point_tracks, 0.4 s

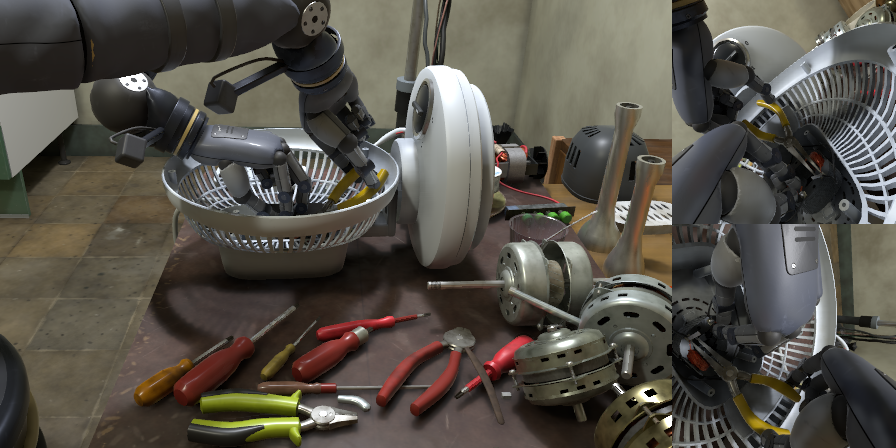R 31 -56 751, 58 76 28, -28 -14 95, 26, tips 16 21 124, 15 78 125, 6 44 66, -10 41 59, -22 41 53. L -63 -7 777, 37 80 47, -93 33 16, 0, tips 14 -39 123, 23 -48 125, 6 -57 125, -10 -41 60, -22 -40 54. Camera 396, 2 -89 -45
0: (300.0, 89.0, 0.717)
1: (368.1, 175.8, 0.729)
2: (355.7, 172.9, 0.773)
3: (0.016, 0.021, 0.124)
4: (0.015, 0.078, 0.125)
5: (0.006, 0.044, 0.066)
6: (-0.010, 0.041, 0.059)
7: (-0.022, 0.041, 0.053)
10: (238.7, 129.8, 0.721)
11: (275.1, 219.7, 0.778)
12: (290.4, 214.1, 0.775)
13: (0.014, -0.039, 0.123)
14: (0.023, -0.048, 0.125)
15: (0.006, -0.057, 0.125)
16: (-0.010, -0.041, 0.060)
17: (-0.022, -0.040, 0.054)

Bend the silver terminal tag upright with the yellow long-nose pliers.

0: (300.5, 93.1, 0.708)
1: (366.6, 178.5, 0.738)
2: (358.2, 175.3, 0.763)
3: (0.017, 0.034, 0.121)
4: (0.016, 0.063, 0.123)
5: (0.006, 0.045, 0.062)
6: (-0.010, 0.043, 0.056)
7: (-0.022, 0.042, 0.051)
10: (241.0, 140.6, 0.729)
11: (275.1, 229.2, 0.787)
12: (290.3, 224.0, 0.784)
13: (0.016, -0.041, 0.122)
14: (0.022, -0.046, 0.124)
15: (0.006, -0.051, 0.124)
17: (-0.021, -0.040, 0.054)
